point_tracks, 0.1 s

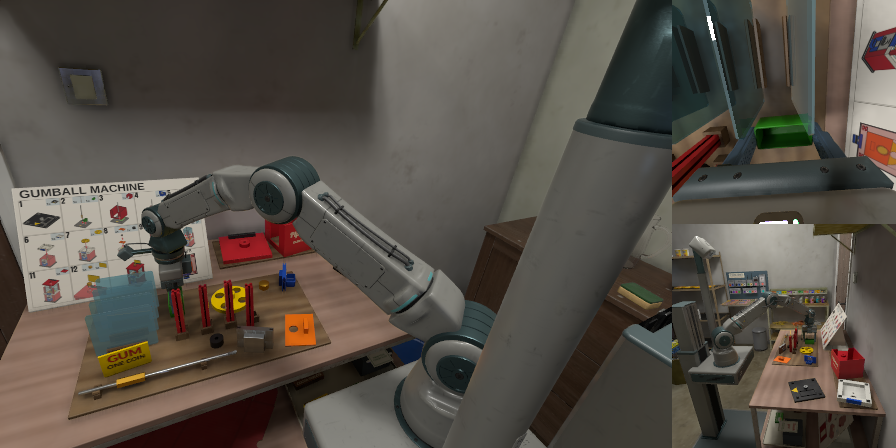R -407 187 829, -10 89 45, -43 -45 79, 73. Base. Camera 615, 9 -89 -45
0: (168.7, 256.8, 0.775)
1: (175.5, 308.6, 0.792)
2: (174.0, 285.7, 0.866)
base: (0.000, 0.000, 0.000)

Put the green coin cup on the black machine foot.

0: (168.5, 253.2, 0.771)
1: (175.2, 304.0, 0.792)
2: (173.9, 283.7, 0.858)
